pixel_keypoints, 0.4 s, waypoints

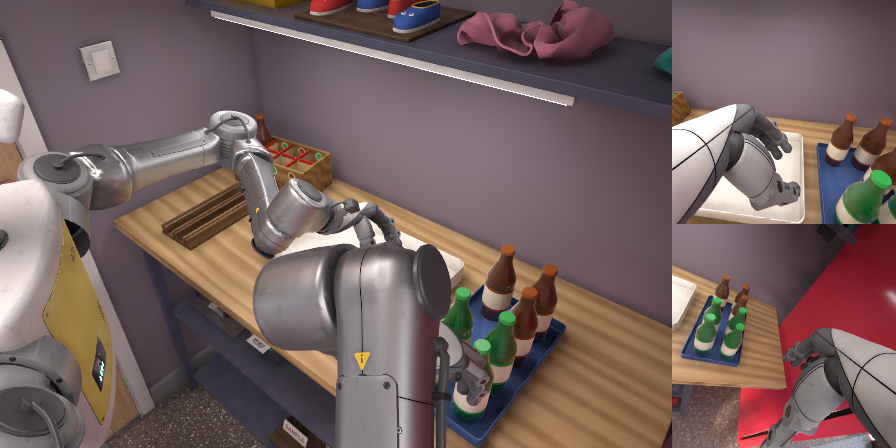R 84 189 544, 2 80 60, 94 -22 26, 104, tips 9 -10 133, 25 112 135, 7 113 135, -11 113 131. L 104 51 958, 60 73 32, -32 59 -74, 40, tips 14 -23 134, 25 -78 135, 7 -79 135, -11 -44 71. Base. Camera 1694, -2 -80 -60

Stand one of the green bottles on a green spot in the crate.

R582642500 L565537386592640372608605375t500500500i500500500m500499500r500500499 B500500500
